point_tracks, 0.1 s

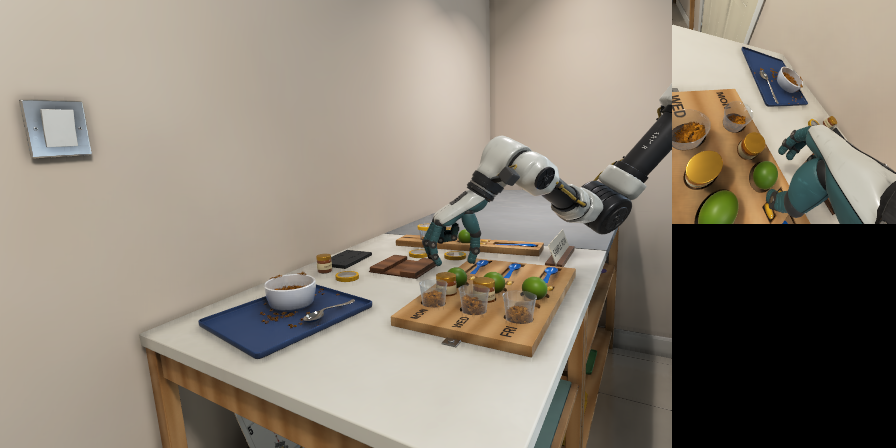R 242 69 858, 8 98 19, -99 5 15, 51, tips 15 14 124, 24 80 125, 6 80 125, -9 39 64, -21 39 59. Base. Camera 316, -7 -98 -18
0: (451.7, 198.8, 0.835)
1: (471.3, 256.1, 0.852)
2: (435.4, 257.5, 0.863)
3: (0.015, 0.014, 0.124)
4: (0.024, 0.080, 0.125)
5: (0.006, 0.080, 0.125)
6: (-0.009, 0.039, 0.064)
7: (-0.021, 0.039, 0.059)
base: (0.000, 0.000, 0.000)

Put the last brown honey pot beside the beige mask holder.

0: (441.1, 188.9, 0.862)
1: (460.4, 244.9, 0.878)
2: (425.7, 246.1, 0.890)
3: (0.015, 0.013, 0.124)
4: (0.024, 0.079, 0.125)
6: (-0.009, 0.039, 0.066)
